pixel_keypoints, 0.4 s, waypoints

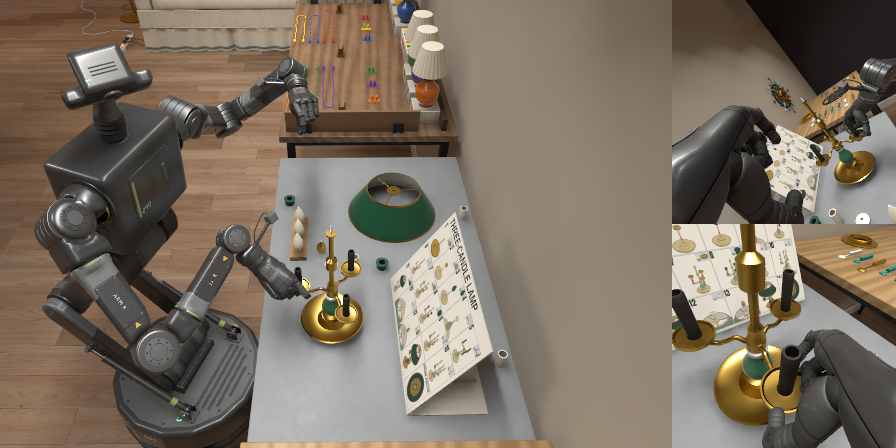R -92 163 1385, 42 41 81, 60 54 -59, 31, tips 17 16 108, 16 79 108, 6 45 62, -10 43 56, -22 42 51. L -96 -259 1522, 15 99 6, -18 -4 98, 38, tips 15 -11 114, 15 -83 114, 6 -44 74, -10 -40 66, -21 -39 59. Base. Camera 1197, 0 -73 -69

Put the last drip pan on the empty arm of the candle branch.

R439569496456582498469602495t500497504i500503504m500499501r500500502l500500502 L460300500464365498467361503t500500500i500501500m500500500r500500500l500500500 B501500500
